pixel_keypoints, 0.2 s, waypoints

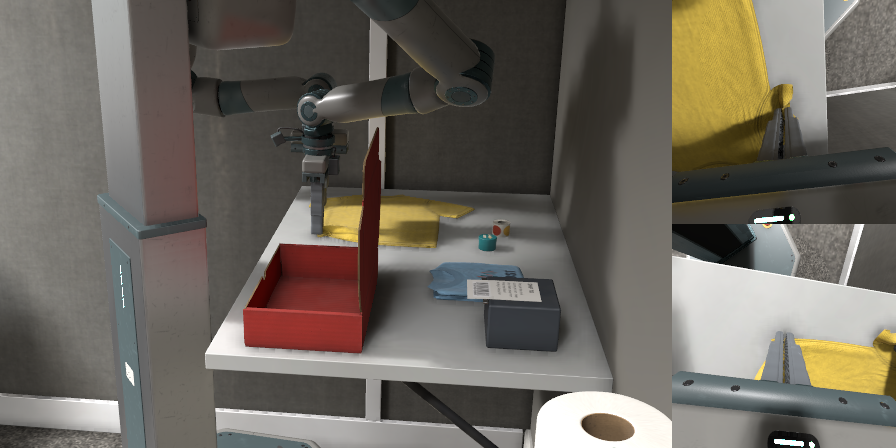R -40 7 1849, -2 94 33, 12 -33 94, 4. L -37 -57 2030, 0 94 33, -99 -4 12, 4. Base. Camera 634, 0 -94 -33

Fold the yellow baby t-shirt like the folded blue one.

R485418498481501496483495500 L485381497478455498491456498 B500500500
